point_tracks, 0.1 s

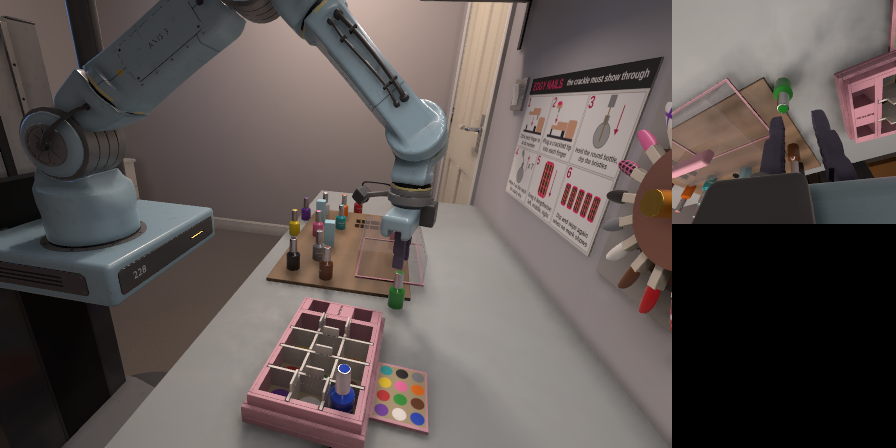R 114 50 548, -4 94 34, -43 29 -85, 27. Base. Camera 342, 6 -93 -36
0: (410.7, 182.9, 0.507)
1: (405.6, 247.7, 0.568)
2: (398.6, 257.9, 0.528)
base: (0.000, 0.000, 0.000)

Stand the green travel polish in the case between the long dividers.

0: (413.1, 188.2, 0.521)
1: (406.0, 250.4, 0.583)
2: (399.4, 260.6, 0.543)
